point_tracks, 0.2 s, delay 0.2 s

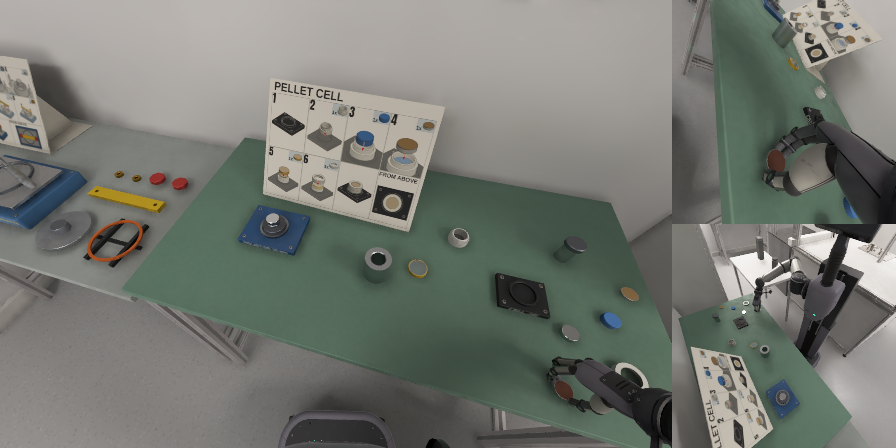R 406 294 497, 0 62 78, -36 -73 58, 25, tips 13 20 104, 20 58 105, 5 58 105, -9 34 50. Base. Camera 585, 0 -62 -79
0: (617.7, 375.7, 0.403)
1: (575.0, 402.8, 0.484)
2: (553.8, 375.6, 0.510)
3: (0.013, 0.020, 0.104)
4: (0.020, 0.058, 0.105)
5: (0.005, 0.058, 0.105)
6: (-0.009, 0.034, 0.050)
base: (0.000, 0.000, 0.000)

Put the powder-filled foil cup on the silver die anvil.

0: (625.3, 371.5, 0.390)
1: (576.4, 395.4, 0.475)
2: (561.7, 376.7, 0.493)
3: (0.014, 0.030, 0.102)
4: (0.019, 0.053, 0.104)
5: (0.005, 0.053, 0.103)
6: (-0.009, 0.035, 0.047)
